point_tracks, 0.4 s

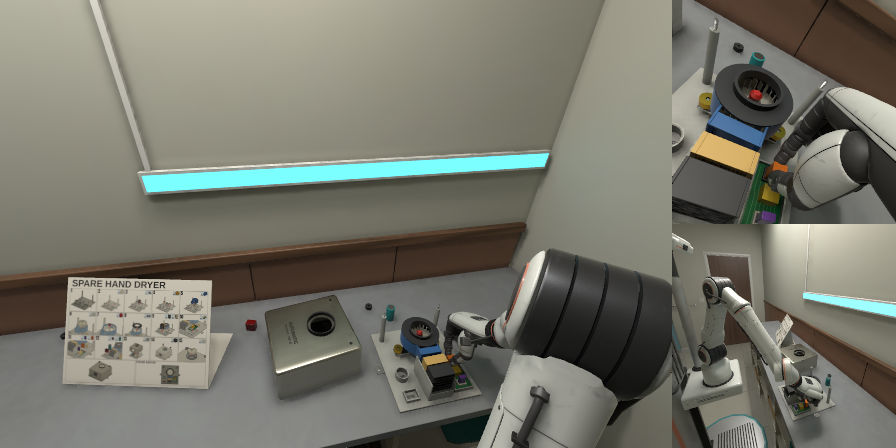R 339 386 818, -12 88 46, -8 -47 88, 0, tips 22 52 176, 23 80 178, 9 64 90, -15 61 80, -31 59 73. Base. Camera 777, 0 -89 -46
0: (464.3, 325.5, 0.763)
1: (452.3, 357.8, 0.809)
2: (449.3, 351.8, 0.827)
3: (0.022, 0.052, 0.176)
4: (0.023, 0.080, 0.178)
5: (0.009, 0.064, 0.090)
6: (-0.015, 0.061, 0.080)
7: (-0.031, 0.059, 0.073)
base: (0.000, 0.000, 0.000)

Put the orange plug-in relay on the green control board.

0: (463.2, 329.7, 0.769)
1: (451.6, 361.7, 0.814)
2: (448.6, 355.6, 0.832)
3: (0.027, 0.097, 0.154)
4: (0.032, 0.035, 0.153)
5: (0.009, 0.064, 0.089)
6: (-0.015, 0.061, 0.079)
7: (-0.031, 0.059, 0.072)
